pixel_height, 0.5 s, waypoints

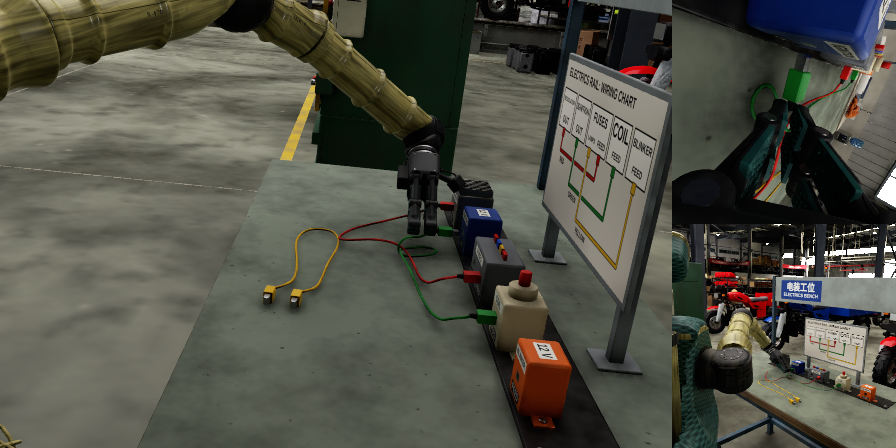R 198 431 1343, -3 53 -85, -7 -85 -53, 7. Camera 477, 3 32 95, 100 -9 0

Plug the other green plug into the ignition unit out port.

R428224045499500500493
